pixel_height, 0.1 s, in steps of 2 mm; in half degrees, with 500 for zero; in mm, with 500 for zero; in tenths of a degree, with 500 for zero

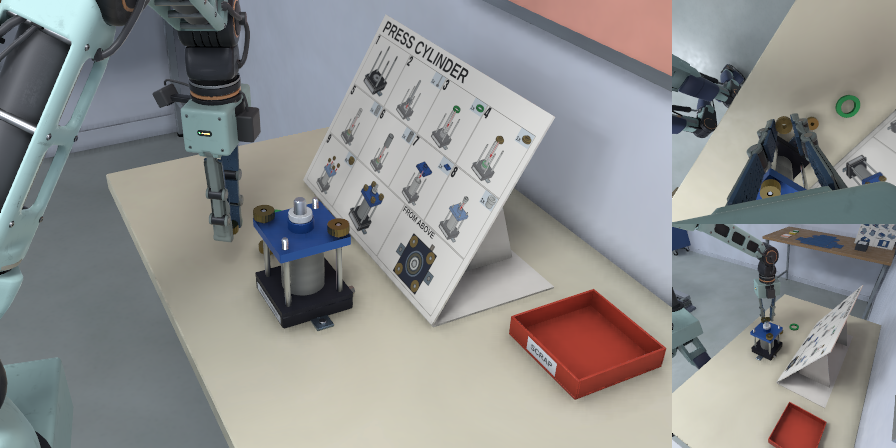R -155 590 944, 0 100 -1, 22 1 97, 26. Base. Camera 1474, -1 54 84, 100 1 0

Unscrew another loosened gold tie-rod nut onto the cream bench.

R227240424501514500474 B500500500
